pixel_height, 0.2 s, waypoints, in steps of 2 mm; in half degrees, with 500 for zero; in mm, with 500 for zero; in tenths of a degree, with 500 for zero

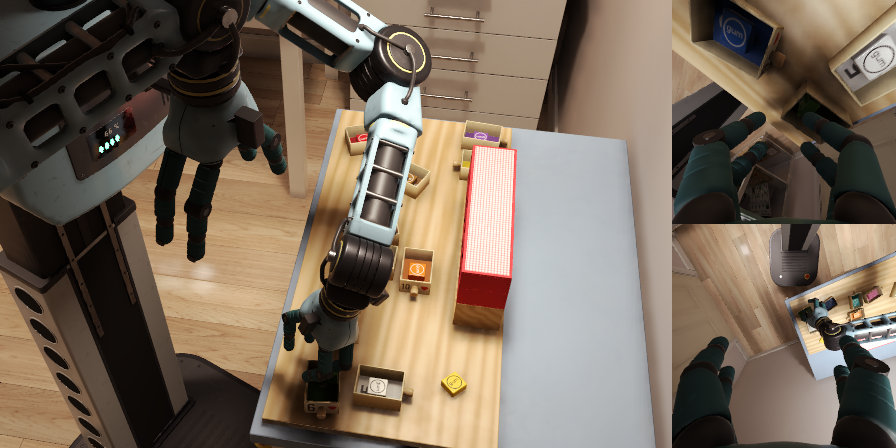R -112 561 541, 0 100 0, 53 0 85, 112, tips 19 -66 131, 19 66 131, -19 66 131, -19 -66 131. L -44 998 641, -32 95 2, 51 19 -84, 37, tips 19 27 132, 19 -27 132, -19 -27 131, -19 27 131. Base. Camera 1873, 0 74 67, 100 1 0

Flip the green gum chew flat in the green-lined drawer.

R222195656 L309356434500500500499t500500500i500500500m500500500r500500500 B500500500
